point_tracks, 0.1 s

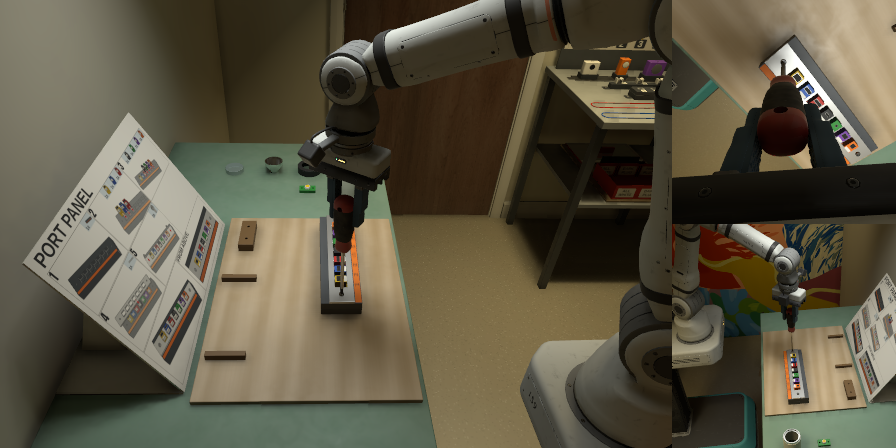R 17 -16 782, -2 80 61, -85 -34 41, 31. Base. Camera 674, 3 -80 -60
0: (348.9, 144.1, 0.710)
1: (360.1, 218.2, 0.772)
2: (331.9, 207.4, 0.793)
base: (0.000, 0.000, 0.000)

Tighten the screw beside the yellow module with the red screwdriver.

0: (349.6, 145.6, 0.711)
1: (357.1, 221.0, 0.770)
2: (336.2, 207.9, 0.796)
